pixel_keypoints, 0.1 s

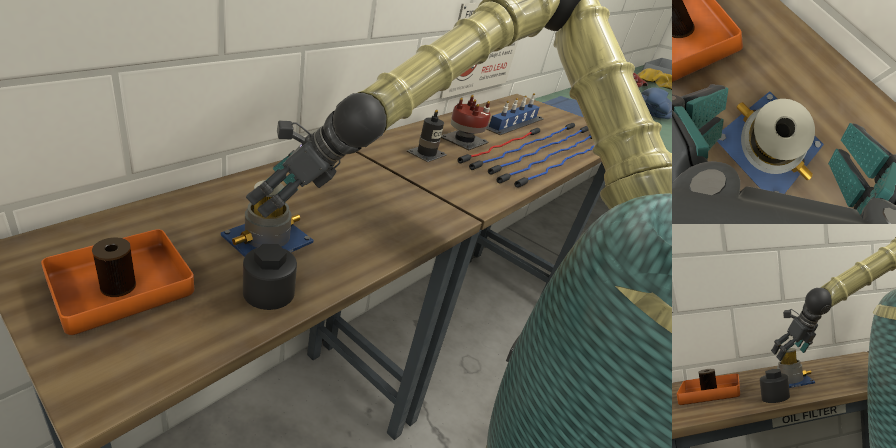R -125 -62 915, -71 46 53, 28 -50 82, 112. Camera 1428, 11 -83 -55

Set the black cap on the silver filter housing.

R483382481425459481451413483
